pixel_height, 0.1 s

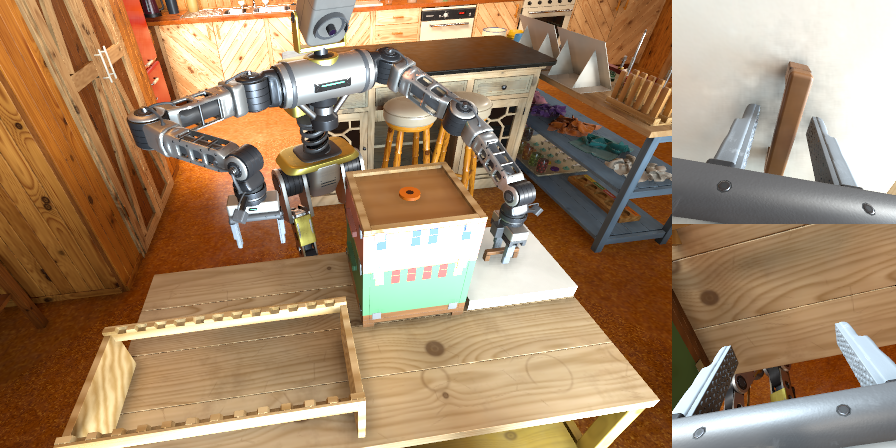R -203 576 684, 0 100 0, -99 0 -13, 90. L 454 764 812, 0 100 0, 13 0 -99, 44. Base. Camera 821, -2 62 79, 100 4 0

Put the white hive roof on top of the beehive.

R260238245 L500252057500500500500 B500500500
